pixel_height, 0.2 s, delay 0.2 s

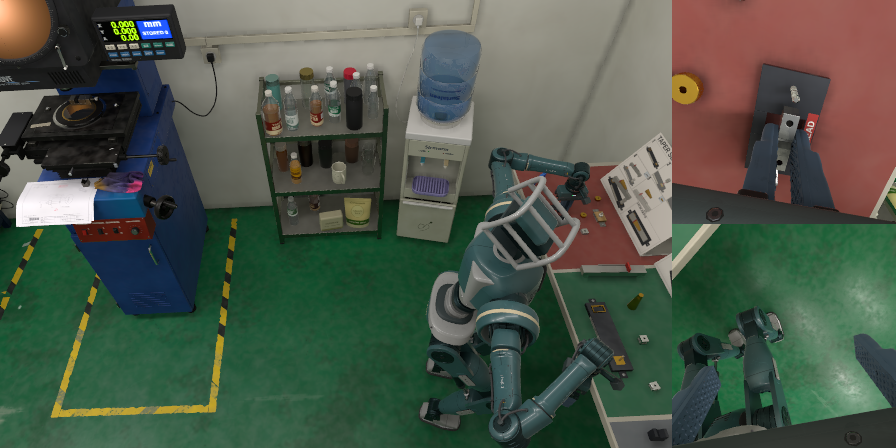R 628 1442 576, 0 100 1, -45 1 -90, 110. L 897 1616 1396, -1 100 -1, -100 -1 -3, 11. Base. Camera 1654, -3 77 64, 100 3 0

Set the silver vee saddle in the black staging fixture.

R569383212 L562209029500500500489 B500500500
